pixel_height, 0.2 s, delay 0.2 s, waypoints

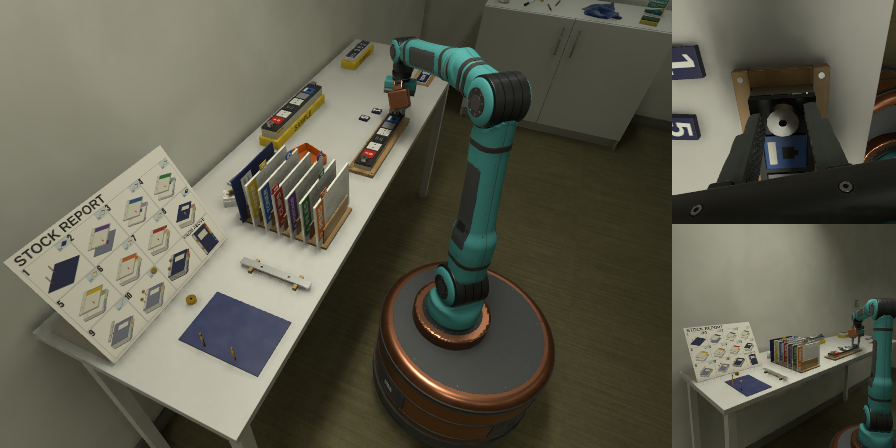R 239 818 1453, 0 100 0, 97 0 -26, 35. Camera 873, 1 70 72, 100 -1 0

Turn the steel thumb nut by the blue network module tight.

R396109055500534500465
